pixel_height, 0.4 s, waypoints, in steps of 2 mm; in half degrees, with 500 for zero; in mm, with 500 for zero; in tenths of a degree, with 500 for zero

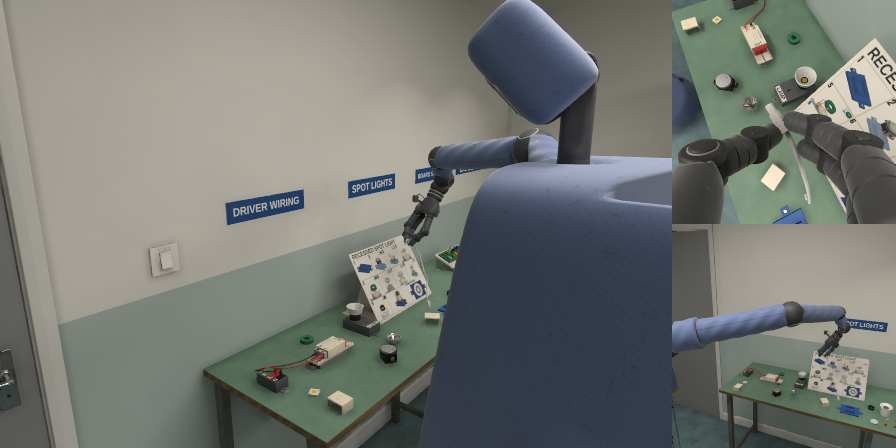R 278 443 1655, -49 84 -22, -36 3 93, 7, tips 0 -12 175, 15 8 176, -15 25 178. Base. Camera 1584, 0 22 98, 100 2 0

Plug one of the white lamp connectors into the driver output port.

R399257540500500499493t500511495i500480490m500499500 B500500500
